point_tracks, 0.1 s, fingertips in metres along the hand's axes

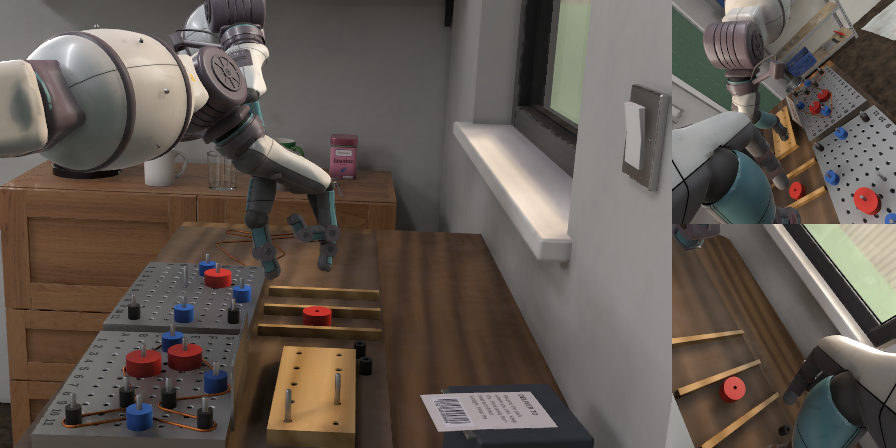R -48 47 1161, 8 99 8, 90 -11 43, 32, tips 21 22 153, 21 95 155, 8 54 92. L -123 -94 1319, 18 96 24, -12 -22 97, 12, tips 22 -35 153, 23 -81 155, 9 -54 93. Camera 463, 4 -97 -25
0: (289.7, 166.9, 1.151)
1: (278.8, 262.3, 1.150)
2: (315.8, 257.2, 1.172)
3 thumb: (0.021, 0.022, 0.153)
4 index: (0.021, 0.095, 0.155)
5 middle: (0.008, 0.054, 0.092)
10: (234.5, 77.5, 1.290)
11: (250.7, 157.3, 1.334)
12: (251.3, 160.6, 1.303)
13 thumb: (0.022, -0.035, 0.153)
14 index: (0.023, -0.081, 0.155)
15 middle: (0.009, -0.054, 0.093)

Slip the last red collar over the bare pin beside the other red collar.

0: (304.5, 182.4, 1.200)
1: (291.4, 273.5, 1.200)
2: (328.7, 269.8, 1.216)
4 index: (0.021, 0.094, 0.155)
5 middle: (0.008, 0.054, 0.093)
10: (240.2, 66.7, 1.337)
11: (255.4, 144.2, 1.381)
12: (256.7, 147.0, 1.350)
13 thumb: (0.022, -0.036, 0.153)
14 index: (0.023, -0.082, 0.155)
15 middle: (0.009, -0.054, 0.092)
